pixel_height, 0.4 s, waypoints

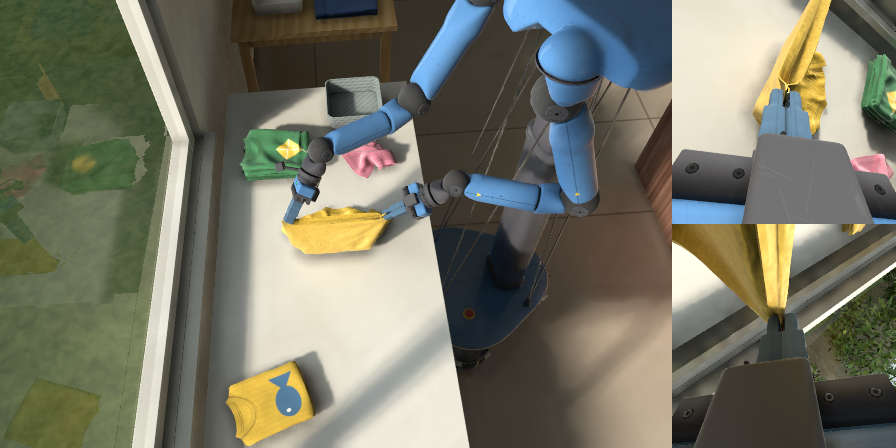R -204 1432 1002, -46 70 -54, 18 -52 -83, 4. L 85 1435 1009, -82 57 -4, -27 -33 91, 5. Base. Camera 1676, -4 83 56, 100 5 0

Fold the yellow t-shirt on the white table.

R292209244500500500502 L390205241500500500502 B515526501
